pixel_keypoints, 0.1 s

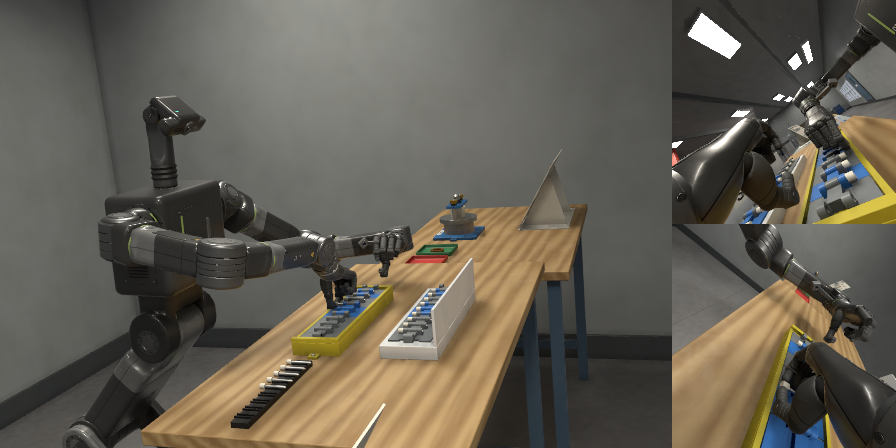R 3 209 1909, 14 95 29, 36 -32 88, 1, tips 19 34 107, 19 57 108, 7 44 67, -10 42 60, -22 40 54. L 113 114 1977, -16 73 -67, 24 69 69, 22, tips 17 -22 107, 17 -73 108, 6 -44 74, -10 -40 66, -21 -39 59. Base. Camera 580, -11 -98 -18

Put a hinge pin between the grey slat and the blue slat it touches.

R496556499502624501504621497m500500501r500500500l501500499 L547513500544570499541557501t500500500i500500500m500501499r500500500l501500499 B500500500
